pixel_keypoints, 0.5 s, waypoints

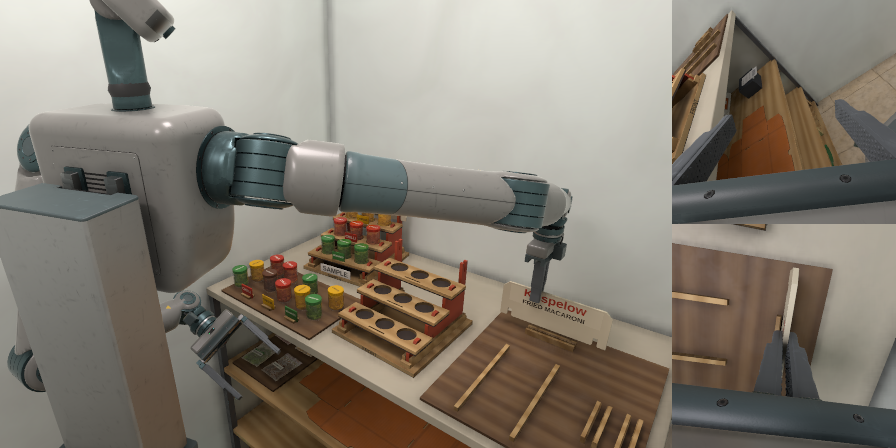R 518 187 1159, 2 92 38, 67 -30 68, 5. L -197 367 1115, 78 57 -27, -63 70 -34, 128. Base. Camera 1629, -2 -92 -38

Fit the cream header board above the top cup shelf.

R644460553638524553640521548 L386672500400755500440683500 B500500500
